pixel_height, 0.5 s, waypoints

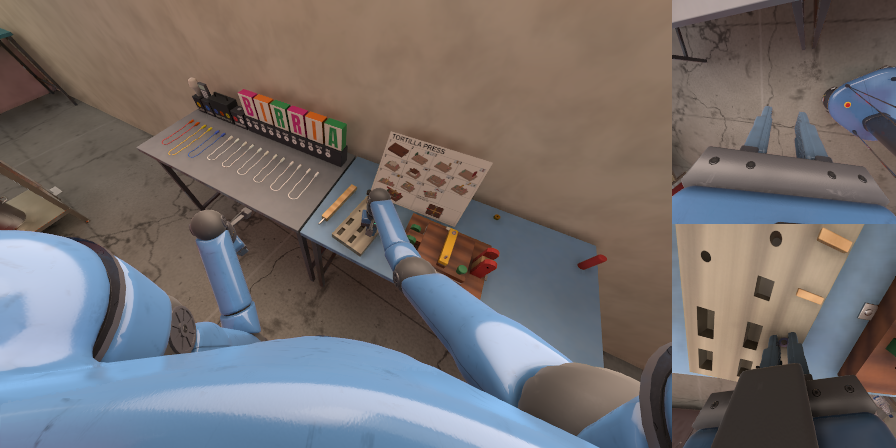R 149 828 490, 0 100 0, 99 0 -15, 14. L -322 672 338, -8 97 23, 69 22 -69, 34. Base. Camera 870, 0 84 54, 100 0 0

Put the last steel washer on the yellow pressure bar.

R378228086499499499486 L239246198 B500500500
